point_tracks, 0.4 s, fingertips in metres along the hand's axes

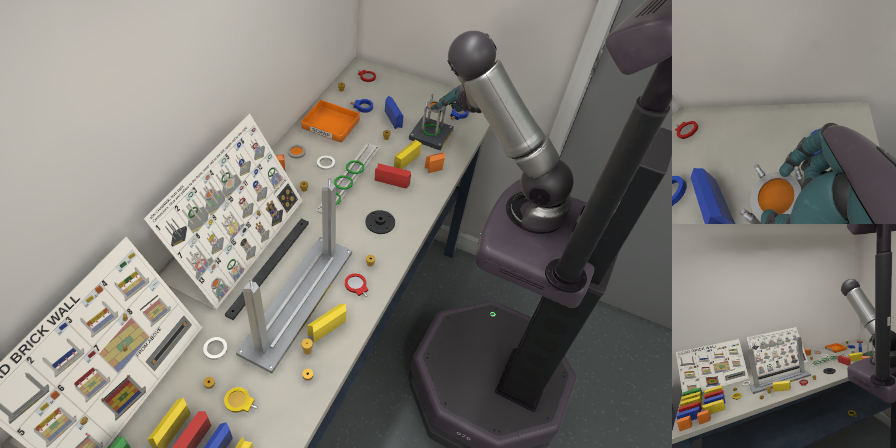R 315 -370 1805, -64 20 75, 57 -53 63, 24, tips 15 20 124, 15 73 125, 6 45 63, -10 43 56, -22 42 50. Base. Camera 1258, 0 -65 -76
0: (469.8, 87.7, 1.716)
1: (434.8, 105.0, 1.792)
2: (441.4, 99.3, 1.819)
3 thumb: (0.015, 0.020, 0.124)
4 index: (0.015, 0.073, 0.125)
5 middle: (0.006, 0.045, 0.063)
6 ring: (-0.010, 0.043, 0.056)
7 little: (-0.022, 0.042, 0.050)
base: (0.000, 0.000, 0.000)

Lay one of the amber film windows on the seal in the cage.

0: (466.7, 95.4, 1.723)
1: (434.6, 110.1, 1.811)
2: (439.2, 105.3, 1.827)
3 thumb: (0.016, 0.033, 0.122)
4 index: (0.017, 0.061, 0.122)
